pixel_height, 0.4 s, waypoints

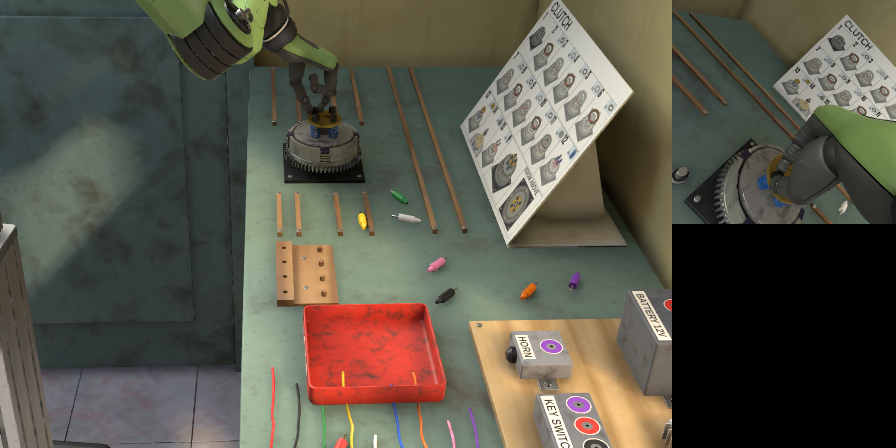R -15 707 1529, 6 99 -9, 96 -3 27, 0, tips 16 36 124, 16 56 124, 6 44 66, -10 41 58. Base. Camera 814, 2 53 85, 100 -3 0

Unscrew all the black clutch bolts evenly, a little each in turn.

R314105107473403476500t500512496i501491497m500500498r500501498 B500500500
